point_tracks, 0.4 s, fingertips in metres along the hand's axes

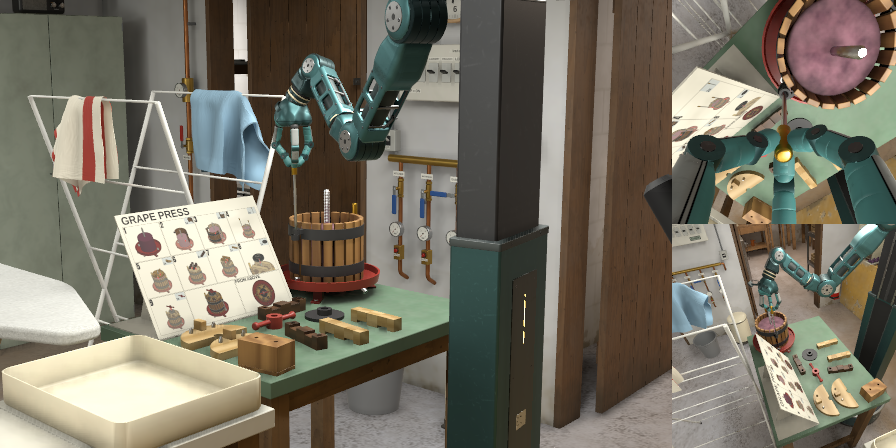R -106 -156 2372, 1 98 19, 92 6 -39, 8, tips 0 -13 150, 11 6 150, -11 6 150. Base. Camera 621, 0 -98 -18
0: (292.0, 113.4, 2.349)
1: (288.0, 161.0, 2.377)
2: (298.2, 161.4, 2.366)
3 thumb: (0.000, -0.013, 0.150)
4 index: (0.011, 0.006, 0.150)
5 middle: (-0.011, 0.006, 0.150)
base: (0.000, 0.000, 0.000)

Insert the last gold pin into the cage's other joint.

0: (292.4, 117.9, 2.351)
1: (288.5, 165.4, 2.379)
2: (298.4, 165.8, 2.368)
3 thumb: (0.000, 0.006, 0.139)
4 index: (-0.012, -0.009, 0.131)
5 middle: (0.012, -0.008, 0.132)
